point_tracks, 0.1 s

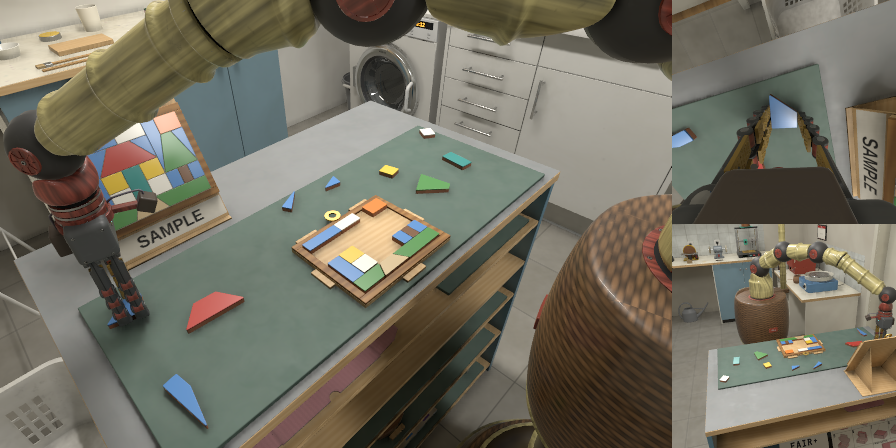R -332 120 678, 3 77 63, -49 -54 68, 43. Camera 545, -4 -77 -63
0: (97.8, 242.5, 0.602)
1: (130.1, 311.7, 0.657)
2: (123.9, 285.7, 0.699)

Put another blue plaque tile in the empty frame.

0: (97.0, 241.3, 0.601)
1: (129.2, 309.9, 0.657)
2: (123.5, 285.6, 0.697)
